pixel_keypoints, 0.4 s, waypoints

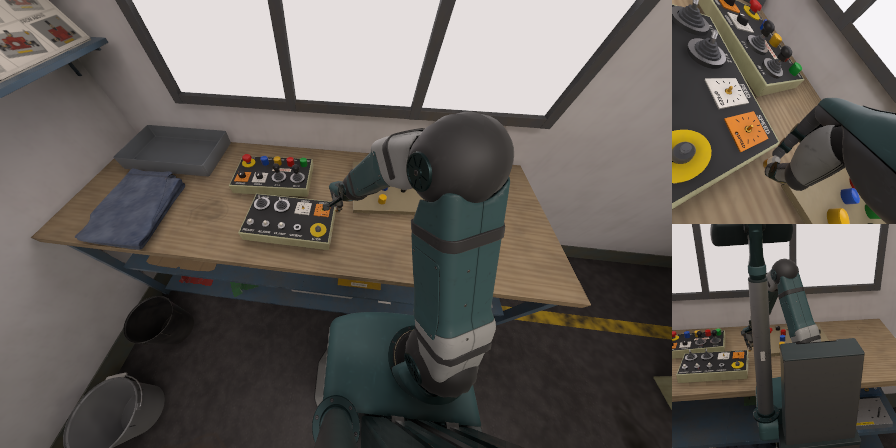R 4 -66 817, 0 57 82, -32 -78 54, 3, tips 15 31 124, 17 53 125, 7 45 63. Base. Camera 747, 0 -57 -82

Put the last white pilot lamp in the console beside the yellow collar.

R464448459469485468468482460t501511497i502489495m500500500 B500500500
